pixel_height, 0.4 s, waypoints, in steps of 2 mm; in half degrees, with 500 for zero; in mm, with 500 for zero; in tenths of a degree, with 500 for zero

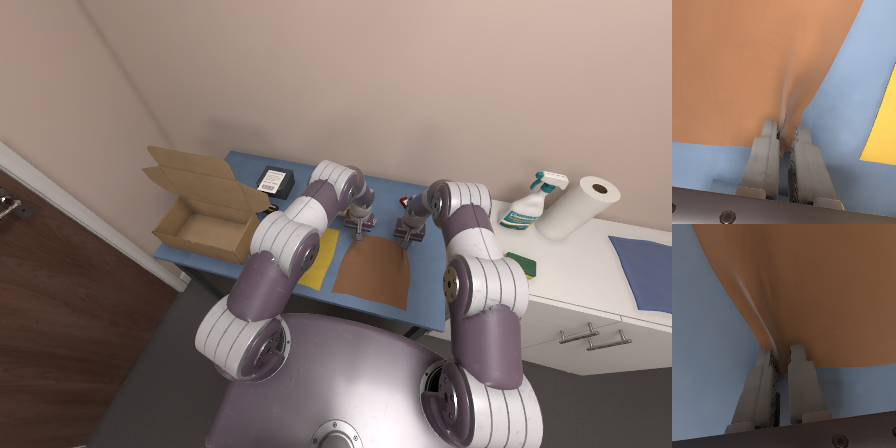R 248 820 472, 0 100 0, -97 0 25, 14. L 79 820 513, 0 100 1, -97 0 25, 14. Base. Camera 1634, 0 82 57, 100 0 0

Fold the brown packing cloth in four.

R400243406500500500489 L358235406500500500489 B500500500
